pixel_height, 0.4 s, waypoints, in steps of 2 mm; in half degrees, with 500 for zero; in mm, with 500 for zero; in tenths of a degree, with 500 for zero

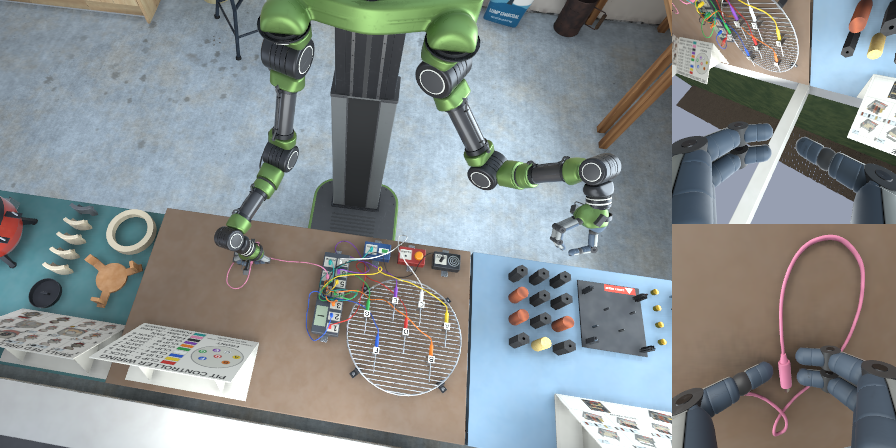R -326 1537 531, -17 99 1, -98 -17 8, 21, tips 0 -19 128, 12 20 130, -12 19 130. L 619 1100 410, -53 55 -65, 85 36 -39, 22, tips 0 20 129, 12 -19 131, -12 -19 130. Base. Camera 2389, 0 91 41, 100 0 0

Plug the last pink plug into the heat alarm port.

R251262422500500500502t500497503i500500500m500500500 L563251645t500500500i500499500 B500500500
